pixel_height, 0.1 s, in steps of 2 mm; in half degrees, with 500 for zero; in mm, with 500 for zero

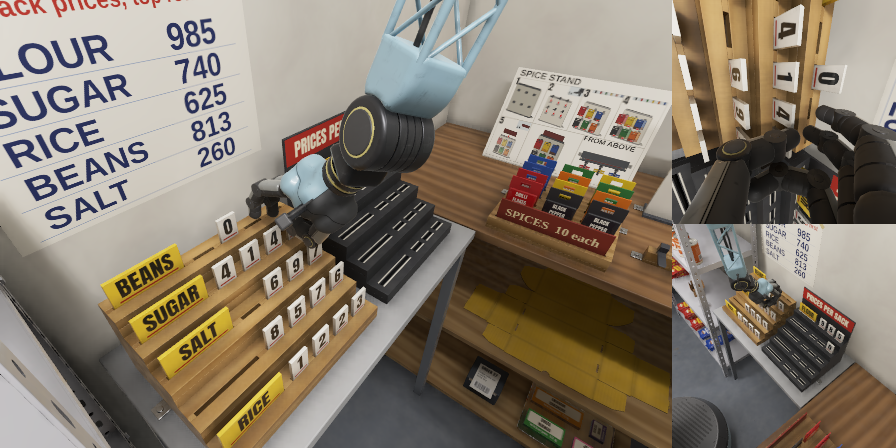R -82 381 494, -51 77 39, -60 -64 48, 5, tips 0 8 164, 30 50 178, 0 36 179, -30 -25 119. Camera 1364, 0 61 80, 100 -1 0

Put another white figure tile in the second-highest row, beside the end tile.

R281231490500500500499t500500499i500500500m500500500r500500500
